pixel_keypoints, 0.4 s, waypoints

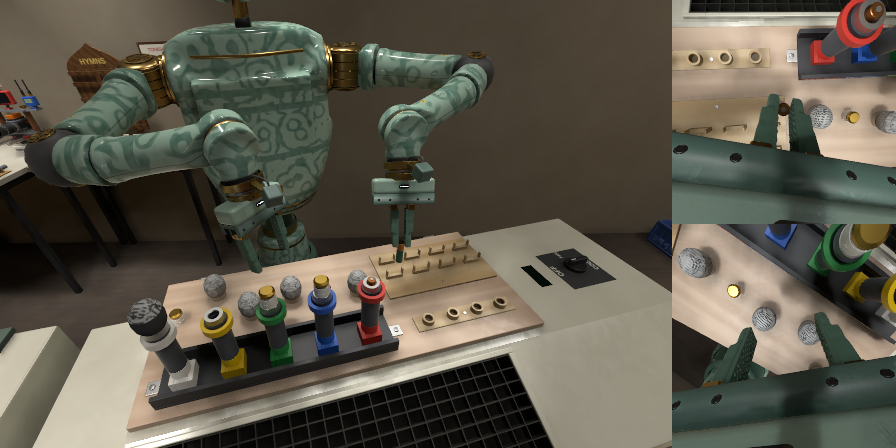R -122 55 551, 20 86 47, -53 50 -69, 64. L 128 32 589, 3 98 17, -100 2 4, 13. Base. Camera 523, -4 -82 -58

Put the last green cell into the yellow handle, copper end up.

R357497556394557554364593574 L503423442499520445510521445 B500500500
